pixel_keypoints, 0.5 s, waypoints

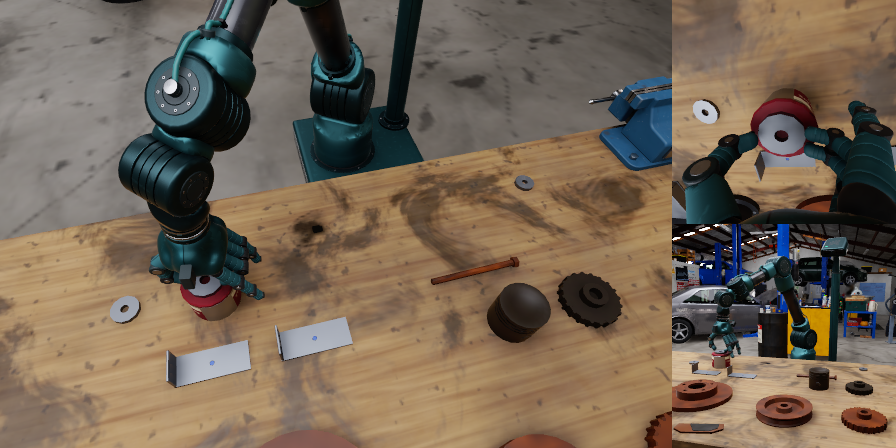R -212 87 631, -10 57 81, 99 -3 15, 52, tips 0 -40 134, 35 80 144, 12 30 130, -12 30 130, -35 84 143. Camera 1544, 0 -58 -81

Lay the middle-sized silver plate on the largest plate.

R316501433311561453368571437t500492509i500521486m500512514r500512514l500518487
